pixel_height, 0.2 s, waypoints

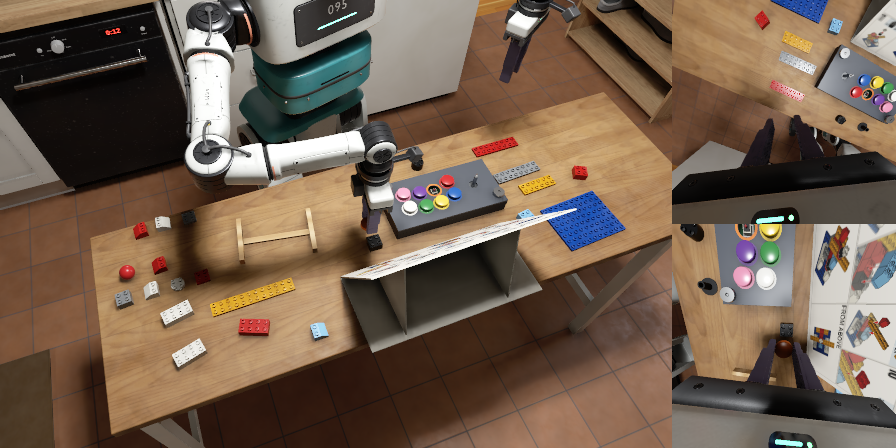R 70 944 637, -1 100 0, 21 0 -98, 31. L 415 813 982, 0 100 0, -61 0 -80, 37. Base. Camera 1046, -1 83 55, 100 1 0

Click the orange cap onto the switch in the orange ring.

R389206103500472500490 L509071233500500500500 B500500500
